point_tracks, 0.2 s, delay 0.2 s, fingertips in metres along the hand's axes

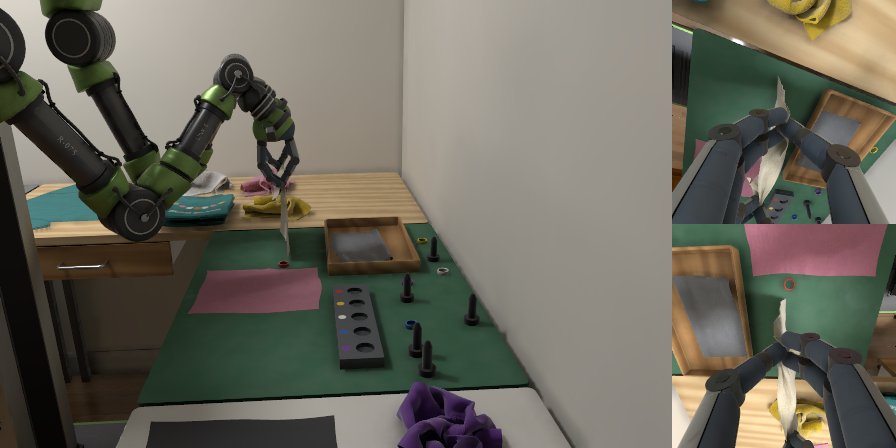R -125 -102 1270, 9 94 33, -99 13 -8, 0, tips 0 -6 146, 12 6 147, -12 4 147. L -143 -156 1408, 10 94 33, 95 -19 26, 0, tips 0 5 146, 12 -5 147, -12 -5 148. Base. Camera 509, -2 -94 -33
0: (272.2, 123.8, 1.230)
1: (283.5, 176.8, 1.271)
2: (274.6, 177.9, 1.269)
3 thumb: (0.000, -0.006, 0.146)
4 index: (0.012, 0.006, 0.147)
5 middle: (-0.012, 0.004, 0.147)
10: (270.7, 111.2, 1.368)
11: (281.1, 159.2, 1.411)
12: (273.2, 160.5, 1.406)
13 thumb: (0.000, 0.005, 0.146)
14 index: (0.012, -0.005, 0.147)
15 middle: (-0.012, -0.005, 0.148)
base: (0.000, 0.000, 0.000)

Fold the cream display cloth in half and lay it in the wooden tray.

0: (261.3, 131.1, 1.232)
1: (270.1, 184.3, 1.272)
2: (261.1, 184.9, 1.270)
3 thumb: (0.000, 0.010, 0.138)
4 index: (0.012, -0.005, 0.141)
5 middle: (-0.012, -0.009, 0.141)
10: (260.7, 118.0, 1.370)
11: (268.6, 166.2, 1.412)
12: (260.6, 167.0, 1.407)
13 thumb: (0.000, -0.011, 0.139)
14 index: (0.012, 0.006, 0.142)
15 middle: (-0.012, 0.010, 0.141)
